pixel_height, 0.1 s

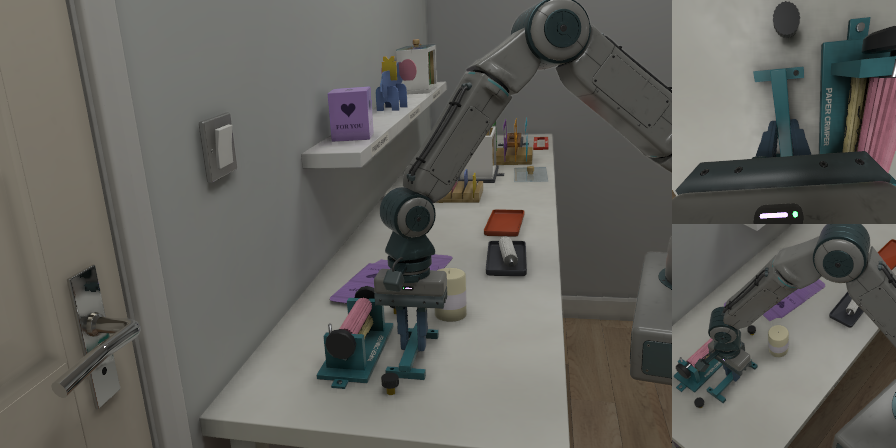R 85 520 989, -1 100 0, -96 -1 29, 18. Base. Camera 543, -3 30 96, 100 8 0

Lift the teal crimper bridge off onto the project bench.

R412341023500500500528 B500500500
